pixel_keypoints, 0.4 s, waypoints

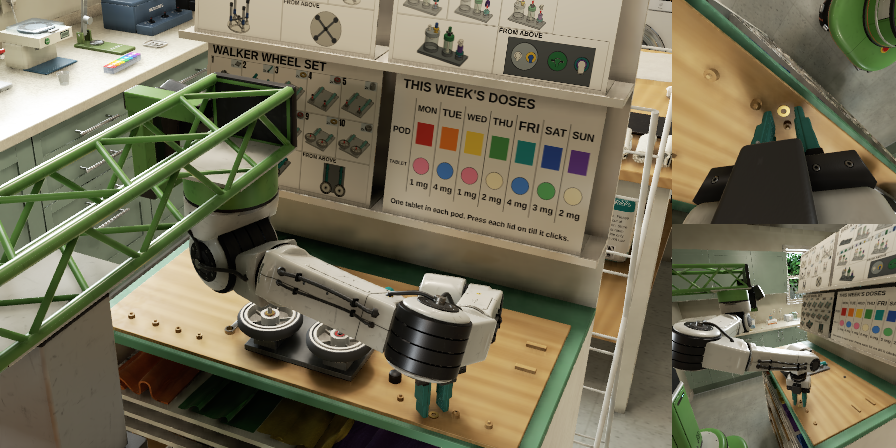R 170 319 1595, -1 88 47, -91 19 -37, 30. Base. Camera 1059, 1 -88 -47

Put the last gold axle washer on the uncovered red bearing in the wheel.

R598690503599770499589774506 B500500500
